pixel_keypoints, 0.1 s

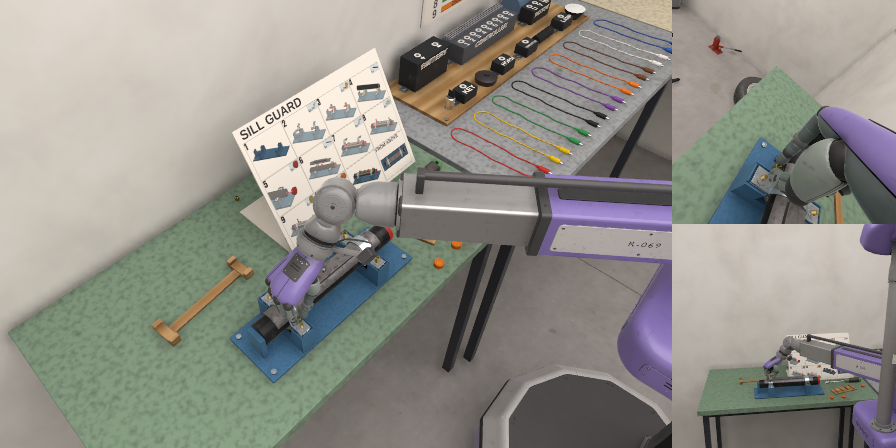R -65 163 951, 2 66 75, -71 54 -46, 0, tips 15 39 122, 16 60 122, 7 32 70, -8 28 65, -17 31 56. Base. Camera 929, -2 -66 -75

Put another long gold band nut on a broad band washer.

R460576504t501509497i501492498m500500500r500500498l500500501 B500500500
